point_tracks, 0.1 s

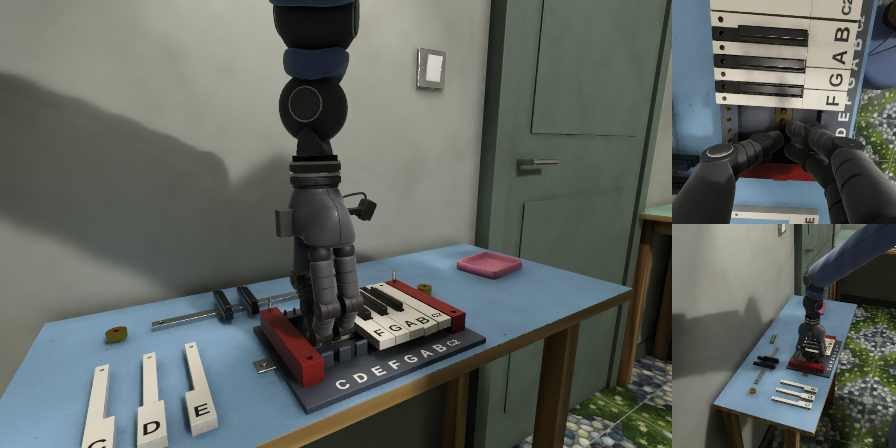R -20 128 439, 2 98 20, 48 17 -86, 1, tips 0 -12 175, 15 11 177, -15 12 177. Base. Camera 1047, -1 -98 -20
0: (316.4, 231.7, 0.415)
1: (315.8, 320.1, 0.448)
2: (323.1, 326.9, 0.430)
3: (0.000, -0.012, 0.175)
4: (0.015, 0.011, 0.177)
5: (-0.015, 0.012, 0.177)
base: (0.000, 0.000, 0.000)

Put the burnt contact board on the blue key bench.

0: (316.4, 232.1, 0.415)
1: (316.0, 320.5, 0.448)
2: (323.0, 327.1, 0.430)
3: (0.000, -0.005, 0.173)
4: (0.015, 0.007, 0.176)
5: (-0.015, 0.008, 0.176)
